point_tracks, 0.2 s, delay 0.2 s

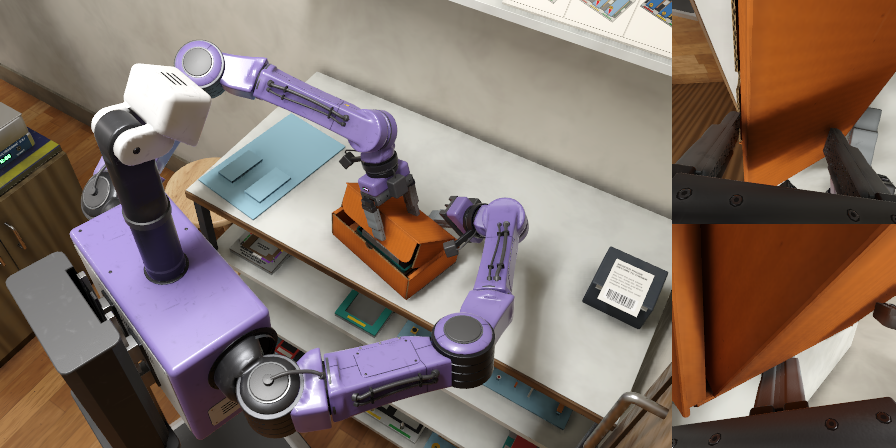R 214 -13 1404, -51 -5 86, -65 -63 -42, 0. L 122 -6 1314, 27 80 54, 75 -52 40, 85. Base. Camera 1131, 0 -64 -77
0: (472.4, 219.3, 1.301)
1: (436.8, 219.8, 1.409)
2: (431.4, 213.9, 1.400)
10: (381.6, 170.1, 1.249)
11: (413.4, 206.7, 1.335)
12: (376.1, 233.8, 1.293)
base: (0.000, 0.000, 0.000)

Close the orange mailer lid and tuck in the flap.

0: (473.0, 219.5, 1.302)
1: (437.7, 220.3, 1.410)
2: (431.6, 213.6, 1.400)
10: (379.0, 179.4, 1.264)
11: (408.4, 216.8, 1.349)
12: (373.4, 241.7, 1.306)
